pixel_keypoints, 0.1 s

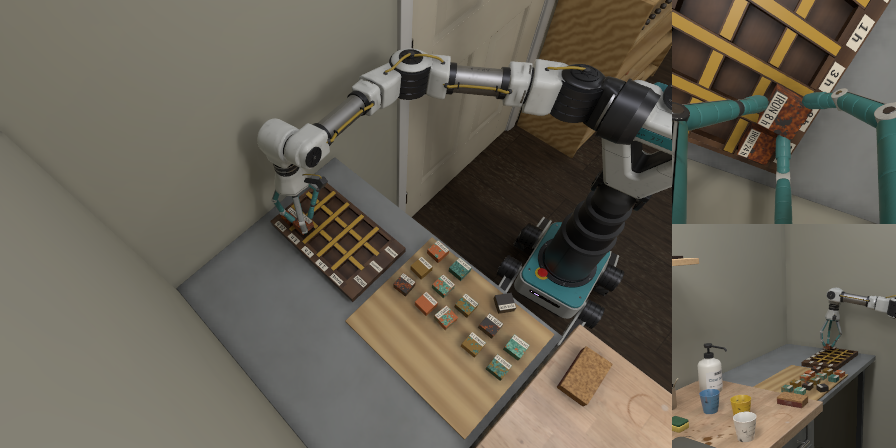R -89 -7 1255, 12 61 78, -73 59 -35, 40, tips 0 -24 198, 24 13 199, -24 13 199. Base. Camera 1145, -11 -49 -87

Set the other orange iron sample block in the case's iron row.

R458450502471488500459502504t500507498i485495496m515495496 B500500500
